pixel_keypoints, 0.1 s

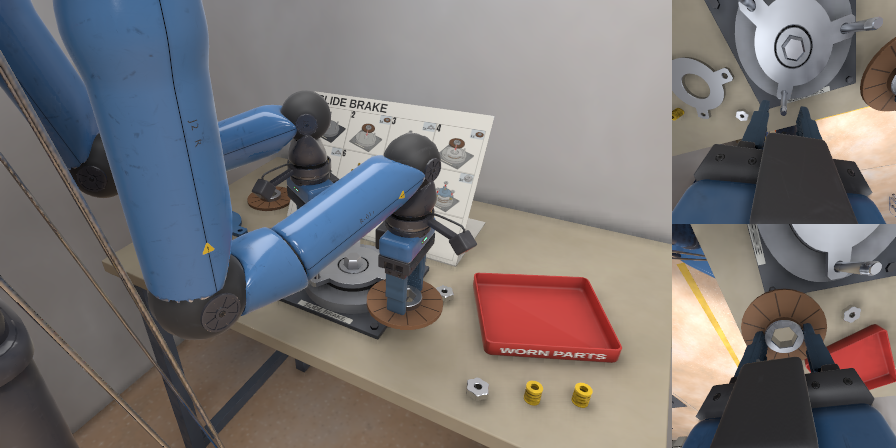R 108 108 758, 4 85 52, 52 -46 72, 54. L -37 29 841, 4 85 52, 47 44 -76, 41. Base. Camera 586, -4 -85 -52

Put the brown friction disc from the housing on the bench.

R594535519582646522596611512 L475457521487558520472534519 B500500500
